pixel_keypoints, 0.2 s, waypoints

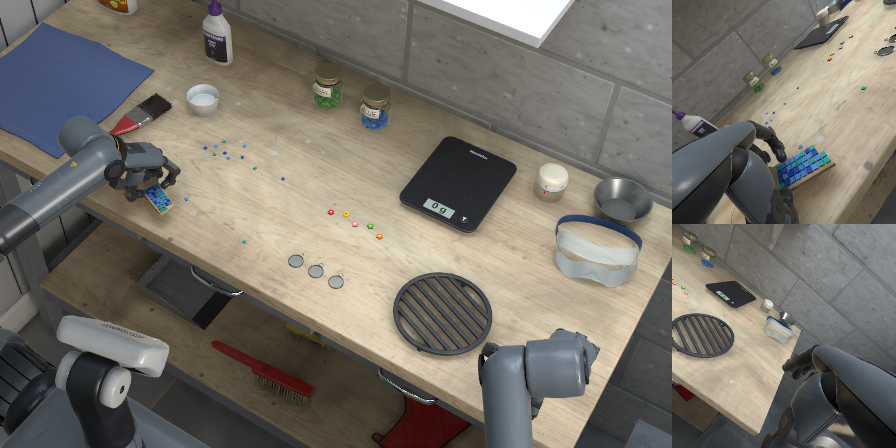R 315 230 1416, -2 64 77, 53 -64 55, 96, tips 17 -13 122, 29 106 123, 6 107 125, -18 107 121. L -360 -65 1882, -2 64 77, -74 51 -44, 19, tips 15 -22 109, 26 -70 110, 6 -45 63, -14 -43 57. Camera 2331, 2 -64 -77

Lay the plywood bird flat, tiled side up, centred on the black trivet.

R728664500 L308379496311449498321439494t507474489i498523488m500500500r500500500
